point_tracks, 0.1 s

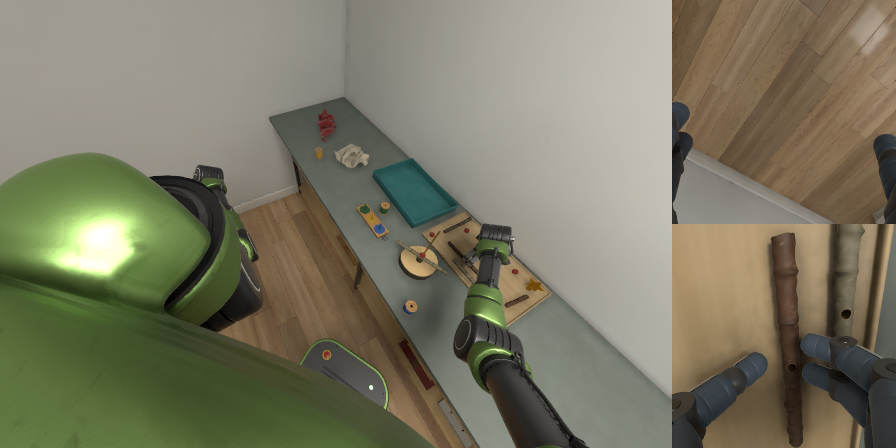R 541 139 891, -3 58 82, -87 39 -31, 24, tips 0 -21 145, 12 20 146, -12 20 146. L -485 8 943, 0 57 82, -53 70 -48, 126, tips 0 75 145, 12 -74 147, -12 -74 147. Base. Camera 856, 0 -56 -83
0: (488.8, 242.7, 0.793)
1: (474.6, 255.6, 0.898)
2: (467.1, 260.4, 0.884)
3: (0.000, -0.021, 0.145)
4: (0.012, 0.020, 0.146)
5: (-0.012, 0.020, 0.146)
10: (206.1, 207.1, 0.844)
11: (205.7, 237.6, 0.908)
12: (232.7, 213.1, 0.978)
13: (0.000, 0.075, 0.145)
14: (0.012, -0.074, 0.147)
15: (-0.012, -0.074, 0.147)
base: (0.000, 0.000, 0.000)

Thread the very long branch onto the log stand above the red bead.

0: (496.1, 250.0, 0.775)
1: (479.9, 262.8, 0.879)
2: (474.0, 266.7, 0.868)
3: (0.000, -0.014, 0.143)
4: (0.012, 0.014, 0.145)
5: (-0.012, 0.014, 0.145)
10: (206.2, 207.1, 0.844)
11: (205.8, 237.6, 0.908)
12: (232.7, 213.1, 0.978)
